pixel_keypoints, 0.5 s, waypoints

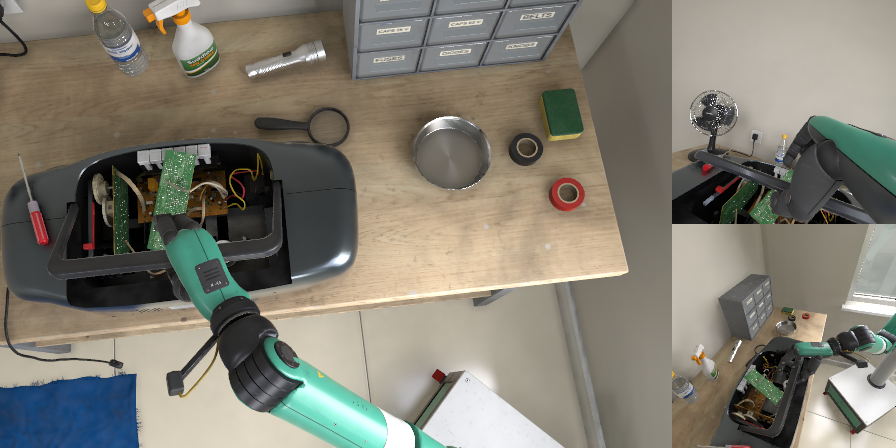R -248 34 894, -53 -16 83, -16 -95 -29, 28, tips 21 24 153, 22 91 154, 9 55 92. Camera 1122, 0 -26 -97

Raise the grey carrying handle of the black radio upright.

R330459438319453451304413445t501503500i500500500m500500500
